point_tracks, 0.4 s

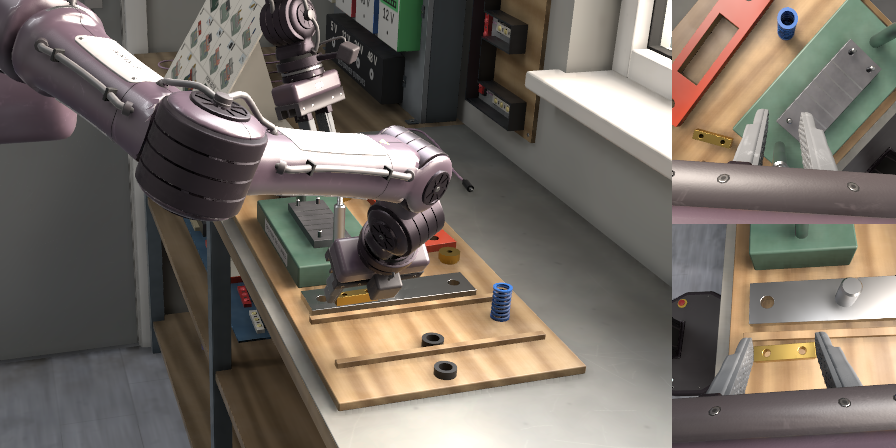R 26 82 1347, -24 42 87, 94 -12 32, 56. L -16 -101 1600, 26 95 20, -58 32 -75, 28. Base. Camera 698, 3 -91 -41
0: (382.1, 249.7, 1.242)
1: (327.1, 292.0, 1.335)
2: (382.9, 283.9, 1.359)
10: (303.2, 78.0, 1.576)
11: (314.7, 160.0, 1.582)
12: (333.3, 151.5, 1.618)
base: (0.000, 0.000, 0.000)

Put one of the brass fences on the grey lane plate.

0: (373.8, 171.3, 1.258)
1: (323.7, 218.0, 1.352)
2: (371.7, 212.2, 1.373)
10: (301.9, 72.2, 1.593)
11: (321.0, 151.9, 1.607)
12: (331.0, 141.9, 1.649)
